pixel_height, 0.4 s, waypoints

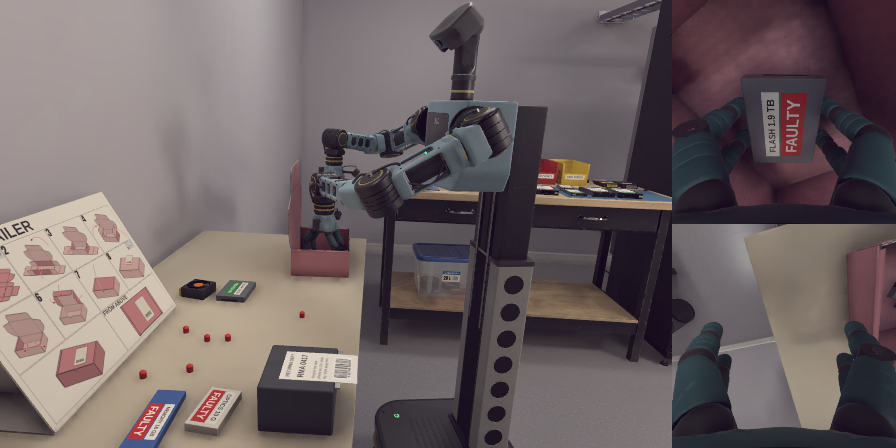R -1 333 1542, 0 100 0, -30 0 -96, 112, tips 19 -67 131, 19 66 131, -19 66 131, -19 -66 131. L -26 445 1303, 0 100 0, 85 -1 -53, 65, tips 19 40 131, 19 -41 131, -19 -41 131, -19 40 131. Base. Camera 464, 1 25 97, 100 -3 0

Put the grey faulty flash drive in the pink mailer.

R332202132500500500499i500500500m500500500r500500500 L322256017500499500510t500506500i500494500m500494500r500506500 B500499500
